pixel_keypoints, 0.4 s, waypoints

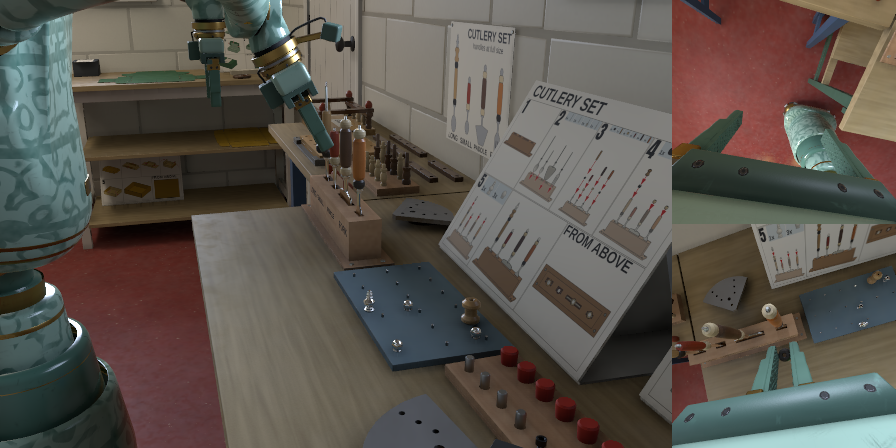R -20 -125 1001, 46 82 35, 17 31 -94, 17. L -257 -269 1421, 1 94 33, 24 32 -92, 110. Base. Camera 402, -1 -94 -33

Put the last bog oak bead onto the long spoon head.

R443200603477300593479302611 L374222500380317500376303500 B500500500
